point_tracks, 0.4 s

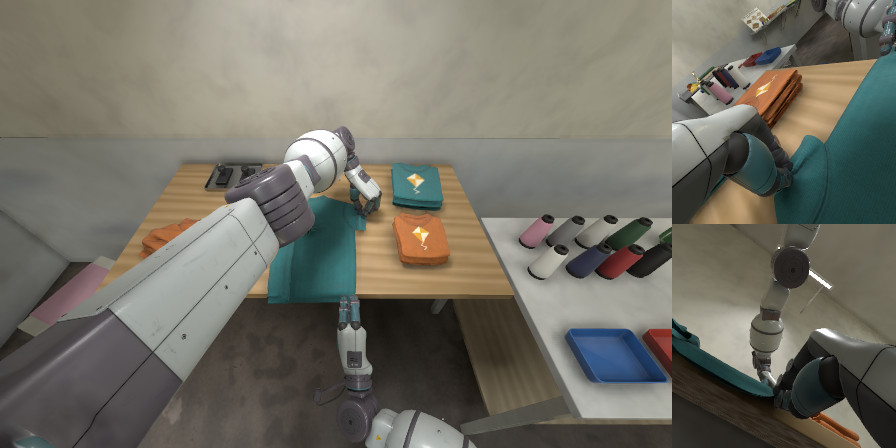R 32 213 707, 1 -61 79, 0 -79 -61, 0, tips 21 49 154, 31 61 155, 6 61 155. L 95 -40 914, 1 67 74, -85 -38 35, 0, tips 20 -47 154, 28 -64 155, 6 -59 153. Base. Head 0 48. Camera 672, 0 -67 -74
0: (348.3, 345.0, 0.612)
1: (346.7, 303.7, 0.713)
2: (346.9, 299.2, 0.701)
3: (0.021, 0.049, 0.154)
4: (0.031, 0.061, 0.155)
5: (0.006, 0.061, 0.155)
10: (364.8, 184.7, 0.825)
11: (359.6, 210.4, 0.917)
12: (364.7, 212.5, 0.910)
13: (0.020, -0.047, 0.154)
14: (0.028, -0.064, 0.155)
15: (0.006, -0.059, 0.153)
base: (0.000, 0.000, 0.000)
head: (0.000, 0.837)

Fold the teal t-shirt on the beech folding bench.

0: (346.0, 342.9, 0.605)
1: (346.9, 301.7, 0.706)
2: (345.7, 297.2, 0.694)
3: (0.025, 0.079, 0.141)
4: (0.028, 0.041, 0.145)
5: (0.006, 0.051, 0.149)
10: (364.1, 183.3, 0.818)
11: (359.1, 209.3, 0.911)
12: (364.3, 211.4, 0.904)
13: (0.025, -0.077, 0.141)
14: (0.029, -0.042, 0.146)
15: (0.006, -0.052, 0.149)
